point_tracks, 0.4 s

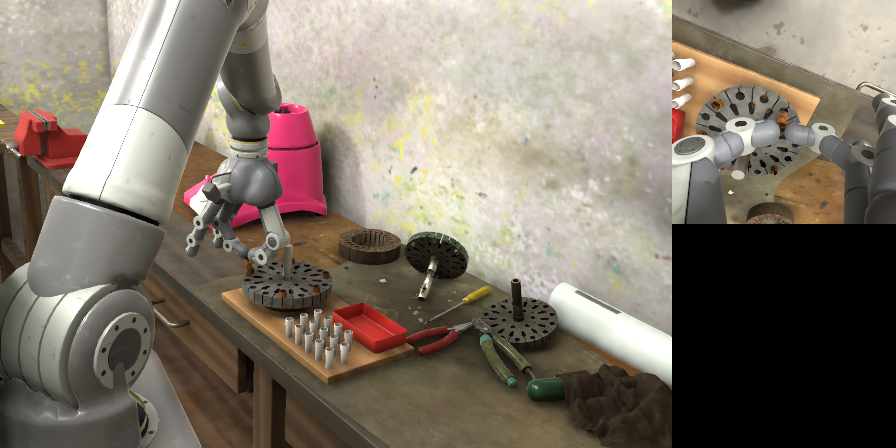R -146 55 1298, -5 93 35, -81 -24 53, 4, tips 0 -17 159, 30 100 175, 0 11 160, -30 95 176. Camera 611, 5 -93 -35
0: (247.6, 187.3, 1.255)
1: (252.3, 258.1, 1.291)
2: (241.4, 254.2, 1.304)
3: (0.000, -0.017, 0.159)
4: (0.030, 0.100, 0.175)
5: (0.000, 0.011, 0.160)
6: (-0.030, 0.095, 0.176)

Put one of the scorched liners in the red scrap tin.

0: (285.3, 167.6, 1.210)
1: (287.1, 241.7, 1.245)
2: (280.0, 237.7, 1.260)
3: (0.000, -0.012, 0.156)
4: (0.030, 0.101, 0.174)
5: (0.000, 0.004, 0.157)
6: (-0.030, 0.098, 0.175)
